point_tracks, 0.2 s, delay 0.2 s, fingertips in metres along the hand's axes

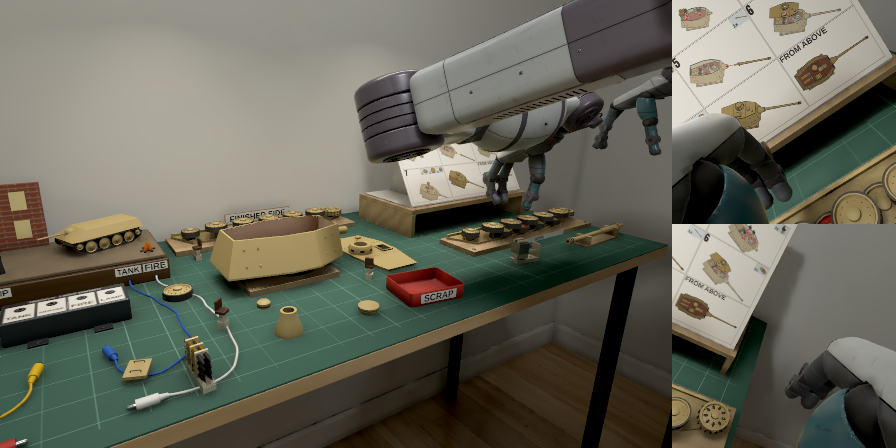R 718 -196 1084, -1 96 28, -36 -27 89, 119, tips 21 -14 152, 30 130 154, 6 130 155. L 421 -58 1032, -1 96 29, 53 25 -81, 47, tips 22 -27 153, 30 -92 154, 6 -96 154. Camera 331, 1 -96 -28
0: (634.8, 93.5, 1.050)
1: (653.2, 147.2, 1.022)
2: (599.6, 141.2, 1.146)
3 thumb: (0.021, -0.014, 0.152)
4 index: (0.030, 0.130, 0.154)
5 middle: (0.006, 0.130, 0.155)
10: (520.2, 147.3, 0.998)
11: (525.9, 201.5, 1.005)
12: (501.6, 195.8, 1.059)
13 thumb: (0.022, -0.027, 0.153)
14 index: (0.030, -0.092, 0.154)
15 middle: (0.006, -0.096, 0.154)

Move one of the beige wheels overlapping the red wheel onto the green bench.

10: (519.2, 152.5, 0.999)
11: (528.1, 207.4, 1.000)
12: (498.0, 200.0, 1.067)
13 thumb: (0.022, -0.016, 0.153)
14 index: (0.030, -0.100, 0.154)
15 middle: (0.006, -0.100, 0.154)
